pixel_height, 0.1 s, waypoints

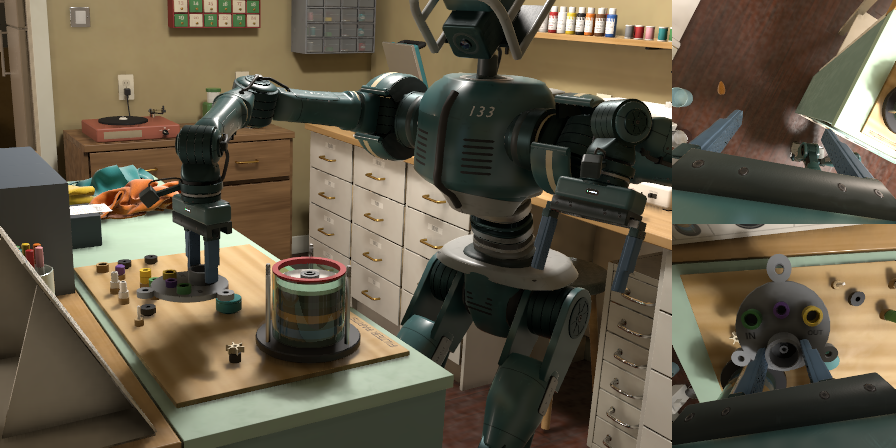R -208 444 1278, 0 100 0, -63 0 78, 45. L 335 355 1051, -25 94 -24, -69 0 72, 110. Base. Camera 575, 1 27 96, 100 -2 0

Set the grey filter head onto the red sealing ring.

R210243177500500500488 L577270220500500500500 B500500500
